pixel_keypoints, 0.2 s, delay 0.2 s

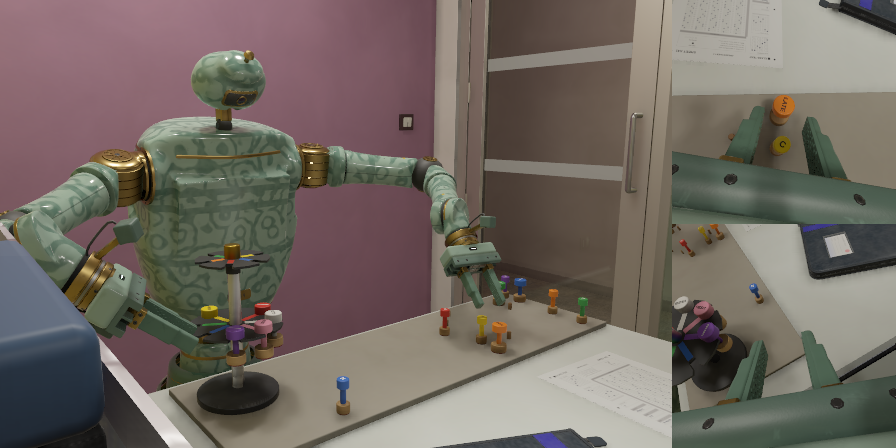R -192 142 722, 78 54 33, 28 17 -94, 36. L 305 151 1126, 27 80 -53, -93 7 -36, 41. Base. Camera 458, -1 -98 -18

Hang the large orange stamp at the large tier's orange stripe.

R265594500 L634561482646641480671634481 B500500500
